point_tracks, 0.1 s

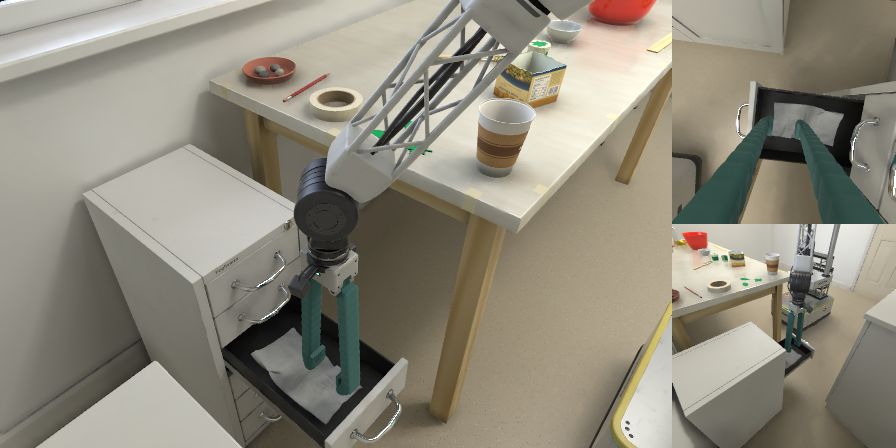R -11 279 964, 0 77 64, -75 -43 51, 59. Camera 1248, -1 -77 -64
0: (328.9, 327.8, 0.887)
1: (344.9, 378.6, 0.943)
2: (314.7, 355.3, 0.984)

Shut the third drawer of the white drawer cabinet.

0: (335.7, 319.4, 0.854)
1: (347.8, 368.9, 0.917)
2: (325.5, 352.1, 0.946)
